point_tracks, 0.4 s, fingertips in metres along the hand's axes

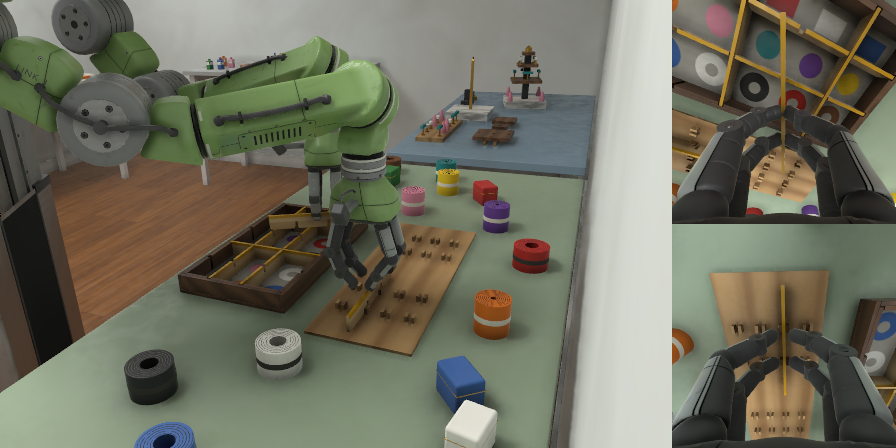R 43 73 822, 4 92 38, -92 -12 38, 10, tips 19 -13 146, 18 13 146, -18 13 146, -18 -14 146. L -15 -22 1022, 4 92 38, 3 -38 92, 0, tips 19 5 145, 18 -8 146, -18 -7 146, -18 6 146. Base. Camera 439, -3 -93 -38
0: (363.2, 194.7, 0.776)
1: (374.9, 275.3, 0.816)
2: (355.1, 272.0, 0.828)
3 thumb: (0.019, -0.013, 0.146)
4 index: (0.018, 0.013, 0.146)
5 middle: (-0.018, 0.013, 0.146)
6 ring: (-0.018, -0.014, 0.146)
10: (323.4, 145.0, 0.976)
11: (326.8, 208.7, 1.031)
12: (326.3, 212.8, 1.012)
13 thumb: (0.019, 0.005, 0.145)
14 index: (0.018, -0.008, 0.146)
15 middle: (-0.018, -0.007, 0.146)
16 ring: (-0.018, 0.006, 0.146)
base: (0.000, 0.000, 0.000)

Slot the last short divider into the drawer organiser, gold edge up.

0: (363.1, 194.7, 0.776)
1: (374.8, 275.3, 0.816)
2: (355.0, 272.0, 0.828)
6 ring: (-0.018, -0.013, 0.146)
10: (299.2, 146.4, 0.976)
11: (305.6, 210.2, 1.030)
12: (301.3, 214.1, 1.012)
13 thumb: (0.018, -0.026, 0.123)
14 index: (0.018, 0.035, 0.111)
15 middle: (-0.018, 0.038, 0.109)
16 ring: (-0.018, -0.038, 0.111)
